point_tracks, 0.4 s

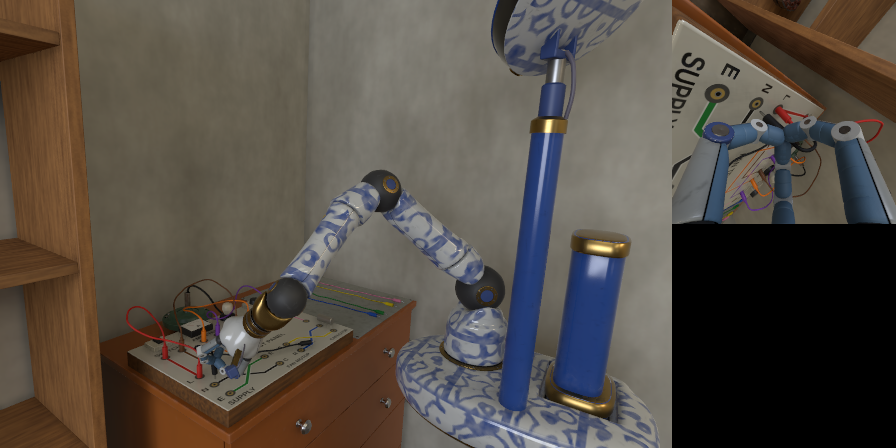R -260 290 832, -68 61 41, -61 -78 15, 2, tips 0 -8 130, 9 3 133, -9 3 132. Base. Camera 1439, 4 -98 -18
0: (245.0, 332.0, 0.782)
1: (214.9, 364.3, 0.830)
2: (209.2, 355.8, 0.834)
3: (0.000, -0.008, 0.130)
4: (0.009, 0.003, 0.133)
5: (-0.009, 0.003, 0.132)
base: (0.000, 0.000, 0.000)

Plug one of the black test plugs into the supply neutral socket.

0: (246.1, 333.6, 0.782)
1: (214.6, 365.6, 0.829)
2: (209.5, 357.6, 0.832)
3: (0.000, -0.007, 0.129)
4: (0.001, 0.000, 0.127)
5: (-0.001, 0.001, 0.127)
